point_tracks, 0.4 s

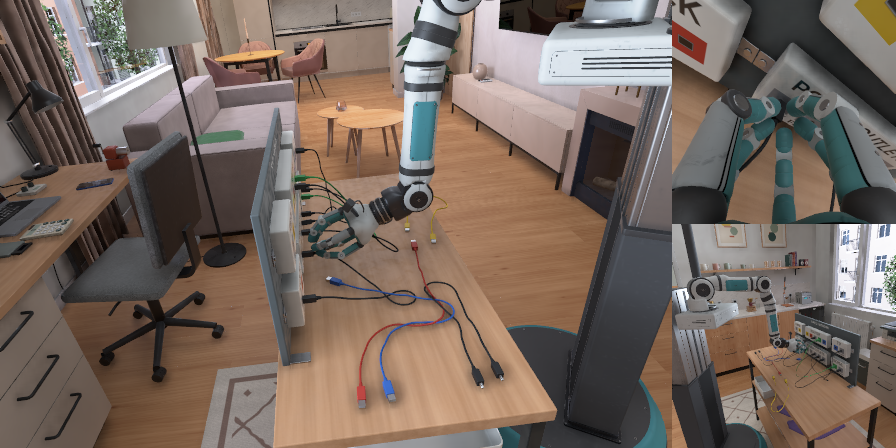R -42 47 960, -87 46 17, 7 -23 97, 21, tips 0 -19 147, 17 -6 147, 11 15 147, -11 15 146, -17 -6 146. Base. Camera 1410, -9 -87 -48
0: (362.1, 219.1, 0.940)
1: (316.0, 245.3, 0.940)
2: (318.1, 240.5, 0.980)
3: (0.000, -0.019, 0.147)
4: (0.017, -0.006, 0.147)
5: (0.011, 0.015, 0.147)
6: (-0.011, 0.015, 0.146)
7: (-0.017, -0.006, 0.146)
base: (0.000, 0.000, 0.000)

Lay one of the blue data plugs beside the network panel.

0: (372.6, 208.7, 0.929)
1: (325.9, 235.4, 0.928)
2: (327.7, 230.6, 0.971)
3: (0.000, -0.020, 0.147)
4: (0.019, -0.007, 0.147)
5: (0.012, 0.017, 0.147)
6: (-0.011, 0.016, 0.147)
7: (-0.019, -0.006, 0.147)
